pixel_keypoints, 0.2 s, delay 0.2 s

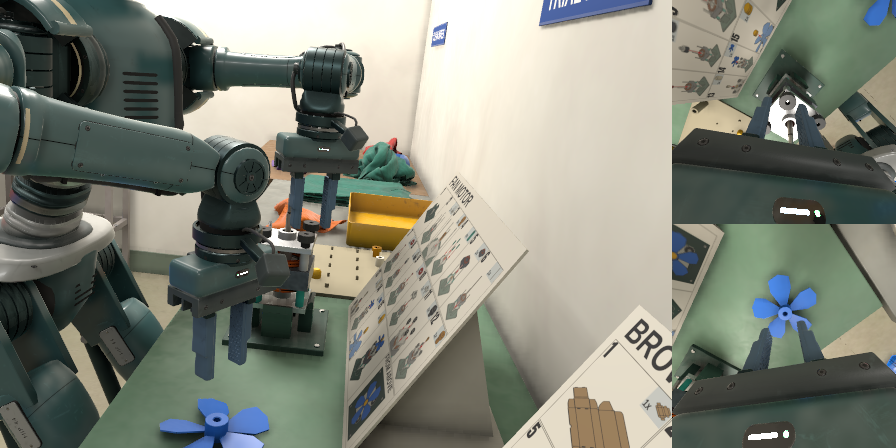R -124 146 642, -10 96 28, -60 17 -78, 36. L -37 -7 861, -11 96 27, -93 0 -37, 35. Base. Camera 421, 11 -96 -27

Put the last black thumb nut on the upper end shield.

R390543500 L498333568472449563507449567 B500500500
